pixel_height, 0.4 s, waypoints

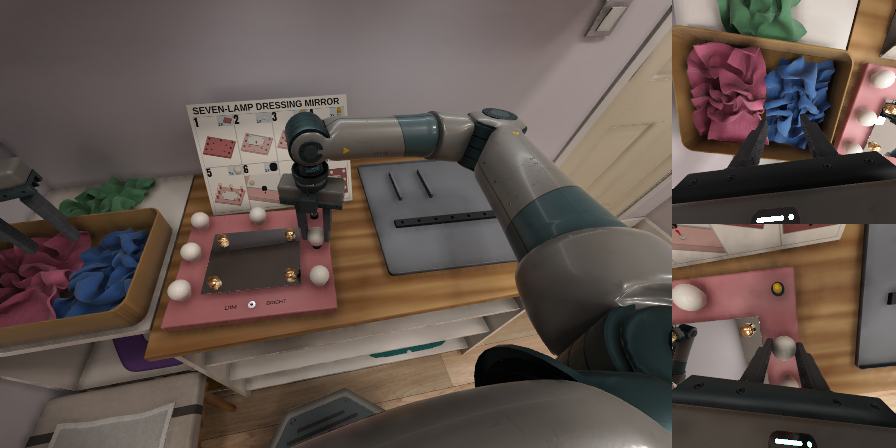R -48 497 394, 0 100 0, 99 0 -13, 42. L -570 415 314, 0 100 0, 90 0 43, 60. Base. Head -19 49. Camera 570, 0 76 65, 100 0 0

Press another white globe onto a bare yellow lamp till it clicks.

R315237056500500500490 L050239155
